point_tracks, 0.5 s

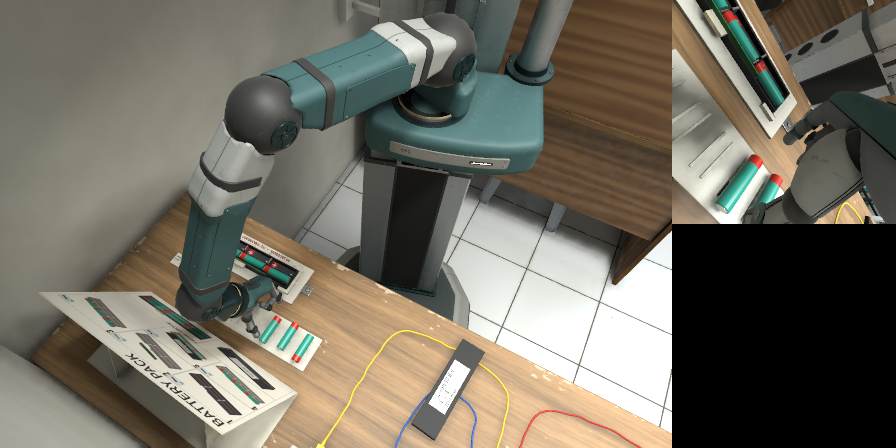R -145 192 1035, 22 70 67, 47 -68 56, 51, tips 15 2 125, 15 92 125, 7 44 74. Base. Camera 1832, -2 -55 -83
0: (247.0, 278.2, 0.954)
1: (257.2, 327.4, 1.015)
2: (275.4, 301.0, 1.055)
3: (0.015, 0.002, 0.125)
4: (0.015, 0.092, 0.125)
5: (0.007, 0.044, 0.074)
base: (0.000, 0.000, 0.000)

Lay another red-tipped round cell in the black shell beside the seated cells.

0: (243.9, 287.0, 0.955)
1: (255.7, 331.9, 1.025)
2: (274.9, 304.7, 1.059)
4: (0.014, 0.092, 0.126)
5: (0.007, 0.044, 0.073)
